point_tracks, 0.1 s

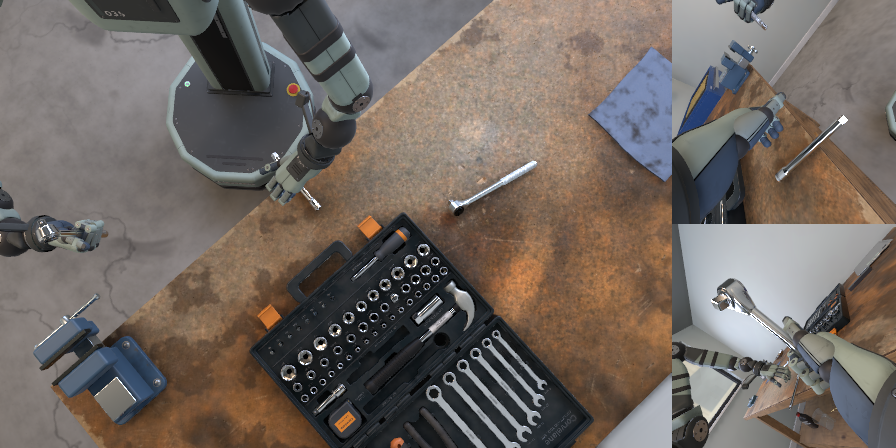R -404 -21 821, 70 -67 -25, 69 73 -3, 0, tips 54 81 66, 19 36 48, 4 36 44, -10 35 41. L -78 -93 943, 4 4 100, 76 -65 0, 0, tips 54 -81 67, 19 -68 88, 4 -71 93, -11 -66 89. Camera 984, 0 -11 -99
0: (57.2, 256.8, 0.851)
1: (92.6, 206.1, 0.821)
2: (100.5, 214.7, 0.820)
3: (0.054, 0.081, 0.066)
4: (0.019, 0.036, 0.048)
5: (0.004, 0.036, 0.044)
6: (-0.010, 0.035, 0.041)
10: (286.3, 165.2, 0.823)
11: (298.7, 171.9, 0.943)
12: (290.9, 178.6, 0.943)
13: (0.054, -0.081, 0.067)
14: (0.019, -0.068, 0.088)
15: (0.004, -0.071, 0.093)
16: (-0.011, -0.066, 0.089)

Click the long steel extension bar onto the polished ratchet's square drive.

0: (56.6, 256.6, 0.850)
1: (92.2, 205.9, 0.821)
2: (100.1, 214.4, 0.820)
3: (0.054, 0.080, 0.067)
4: (0.019, 0.038, 0.047)
5: (0.004, 0.038, 0.044)
6: (-0.010, 0.037, 0.039)
10: (281.0, 173.0, 0.818)
11: (296.8, 170.0, 0.936)
12: (291.2, 178.7, 0.938)
13: (0.054, -0.081, 0.066)
14: (0.019, -0.067, 0.088)
16: (-0.012, -0.066, 0.089)
